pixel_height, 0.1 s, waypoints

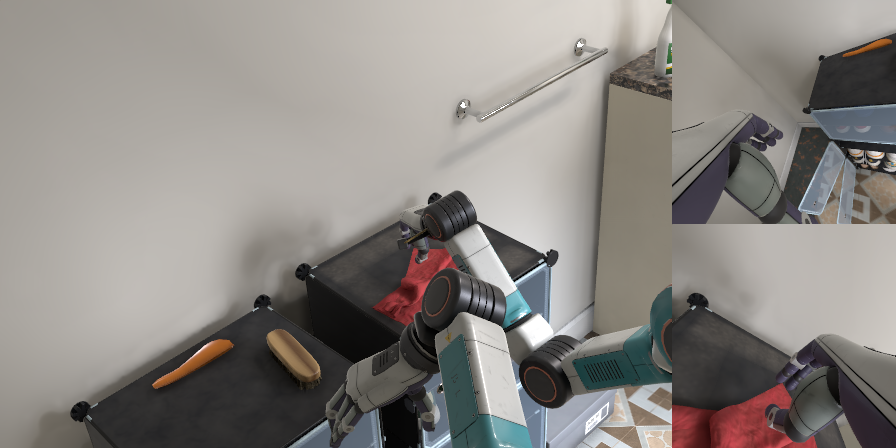R 52 995 1442, -6 97 25, -33 -25 91, 28, tips 15 26 122, 21 69 123, 4 69 123, -12 69 120, -28 71 108. L -26 809 797, 0 100 0, 100 0 -6, 93, tips 15 10 122, 21 -103 119, 4 -105 123, -13 -106 119, -28 -102 98. Camera 1057, -6 54 84, 99 10 0

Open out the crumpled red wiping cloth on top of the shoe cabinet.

R418238060484492495501t500500500i500501500m500501500r500500500l500500500 L381422248
